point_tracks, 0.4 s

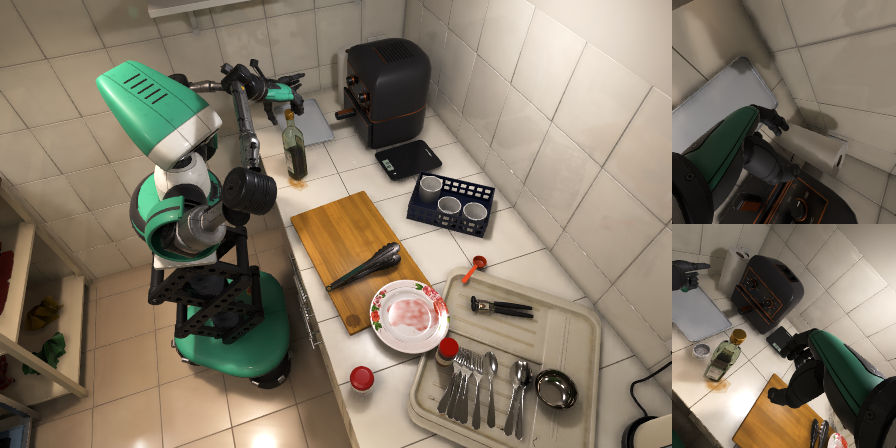R -156 -329 1261, 14 55 82, 76 -59 27, 56, tips 15 11 125, 21 83 125, 4 83 125, -12 83 122, -28 85 109. L -146 -574 1668, 84 -44 33, 30 -12 -94, 56, tips 15 -11 124, 24 -83 125, 6 -82 125, -10 -41 66, -21 -39 59. Base. Camera 1123, -4 -63 -77
0: (272.8, 80.5, 1.162)
1: (273.0, 120.3, 1.250)
2: (293.3, 107.2, 1.271)
3: (0.015, 0.011, 0.125)
4: (0.021, 0.083, 0.125)
5: (0.004, 0.083, 0.125)
6: (-0.012, 0.083, 0.122)
7: (-0.028, 0.085, 0.109)
10: (271.7, 88.8, 1.628)
11: (300.6, 74.3, 1.632)
12: (296.4, 82.9, 1.704)
13: (0.015, -0.011, 0.124)
14: (0.024, -0.083, 0.125)
15: (0.006, -0.082, 0.125)
16: (-0.010, -0.041, 0.066)
17: (-0.021, -0.039, 0.059)
base: (0.000, 0.000, 0.000)

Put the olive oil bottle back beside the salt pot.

0: (273.4, 89.6, 1.123)
1: (273.3, 130.3, 1.211)
2: (294.3, 116.7, 1.232)
7: (-0.027, 0.085, 0.109)
10: (271.6, 88.7, 1.629)
11: (300.5, 74.3, 1.632)
12: (296.3, 82.9, 1.704)
17: (-0.022, -0.039, 0.059)
